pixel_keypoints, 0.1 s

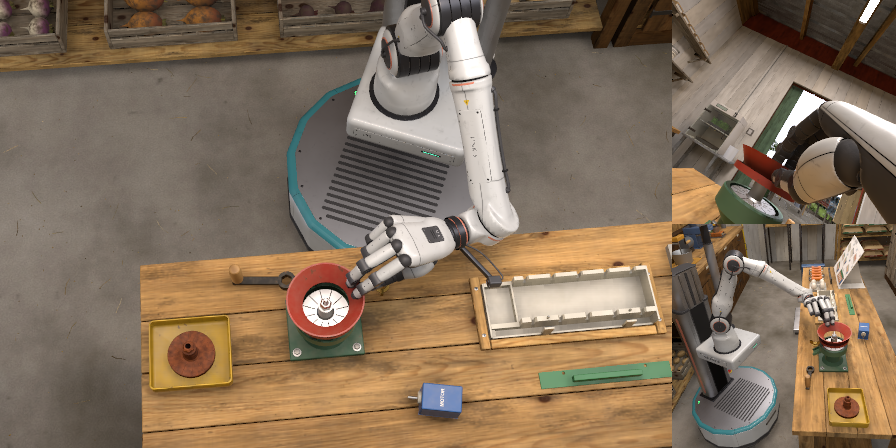R 48 118 1694, -80 53 27, -43 -20 -88, 0, tips 21 62 175, 33 82 178, 8 81 179, -14 61 80, -31 60 72. Base. Camera 1764, 3 -40 -91

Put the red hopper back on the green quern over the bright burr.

R577545504527596504522593504t502523490i498487495m500486493r499500500l501500500 B500500500
